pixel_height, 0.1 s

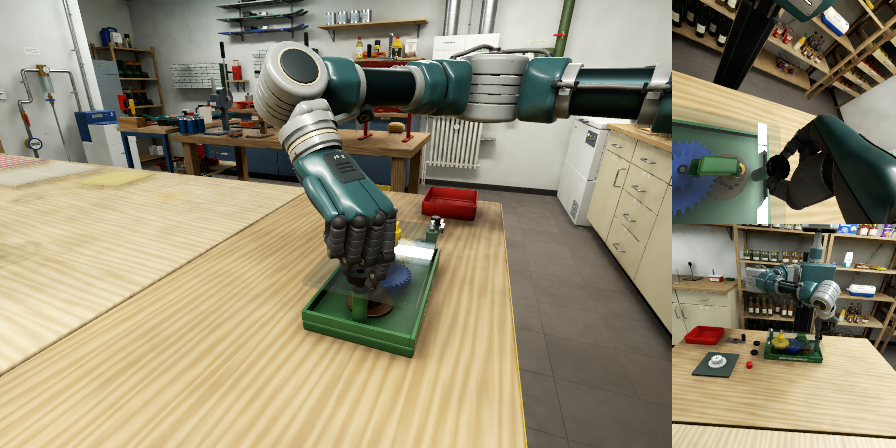R 25 200 349, -1 100 0, 65 1 -76, 12, tips 18 29 124, 15 67 125, 6 45 63, -10 43 56, -22 42 51. Base. Camera 290, 0 37 93, 100 1 0

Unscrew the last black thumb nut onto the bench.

R358271091501440499488t498515496i503486496m500500500r500499500l500500500 B500500500
